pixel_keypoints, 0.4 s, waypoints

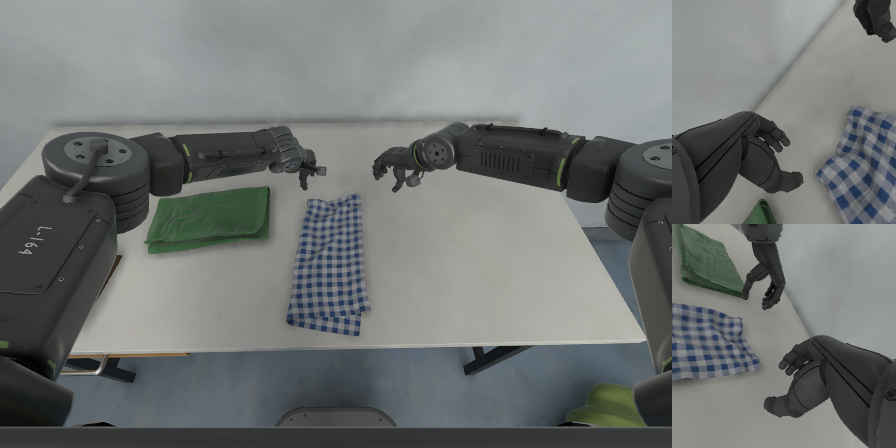R 122 -102 730, -5 54 84, -67 -64 37, 40, tips 13 13 105, 18 65 105, 3 66 106, -10 66 102, -24 67 92. L -72 -114 772, 0 57 82, -21 80 -56, 37, tips 13 -15 105, 18 -64 106, 3 -64 105, -11 -65 102, -23 -66 92. Base. Head 0 54. Camera 1453, 0 -58 -81

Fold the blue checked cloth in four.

R554432392554503400536470414t500500500i500500500m500500500r500500500l500500500 L451434318454507341464472351t500500500i500500500m500500500r500500500l500501500 B500500500
